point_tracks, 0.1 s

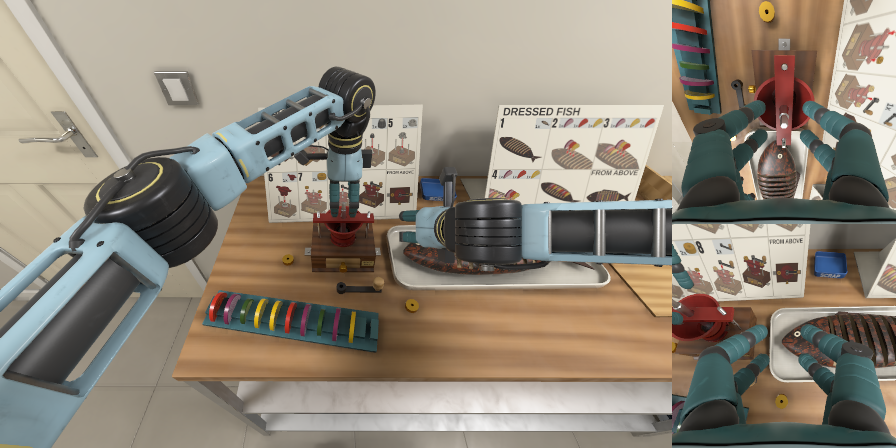R 170 3 527, 0 -2 100, 100 0 0, 34, tips 19 -25 131, 19 25 131, -19 25 131, -19 -25 131. L 15 -46 576, 0 69 72, 0 -72 69, 38, tips 18 27 131, 19 -27 131, -19 -27 131, -19 27 131. Base. Head 0 46. Camera 554, 0 -69 -72
0: (448.3, 226.9, 0.407)
1: (408.6, 224.8, 0.527)
2: (436.3, 224.7, 0.527)
3: (0.019, -0.025, 0.131)
4: (0.019, 0.025, 0.131)
5: (-0.019, 0.025, 0.131)
6: (-0.019, -0.025, 0.131)
10: (343.6, 151.7, 0.489)
11: (342.1, 192.7, 0.596)
12: (342.5, 210.9, 0.555)
13: (0.018, 0.027, 0.131)
14: (0.019, -0.027, 0.131)
15: (-0.019, -0.027, 0.131)
16: (-0.019, 0.027, 0.131)
base: (0.000, 0.000, 0.000)
head: (-0.001, 0.802)

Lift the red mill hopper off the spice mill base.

0: (448.3, 226.9, 0.407)
1: (408.6, 224.8, 0.527)
2: (436.4, 224.8, 0.527)
5: (-0.019, 0.024, 0.131)
10: (343.8, 153.0, 0.490)
11: (342.2, 193.7, 0.597)
12: (342.7, 212.1, 0.557)
14: (0.019, -0.028, 0.131)
